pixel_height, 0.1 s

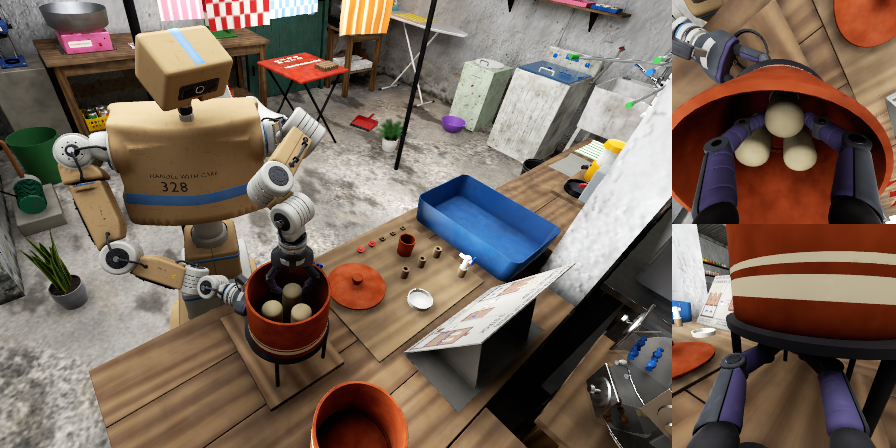R -67 798 554, 89 -12 -43, -43 -1 -90, 0, tips 0 -7 146, 0 7 145. L -46 684 546, 0 100 0, 99 0 10, 41, tips 0 30 146, 0 -28 146. Base. Camera 907, 6 65 76, 100 -9 0

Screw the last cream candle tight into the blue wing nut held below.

R283314108t500527483i500464475 L291289223500556500485t500485496i500522494 B500500500
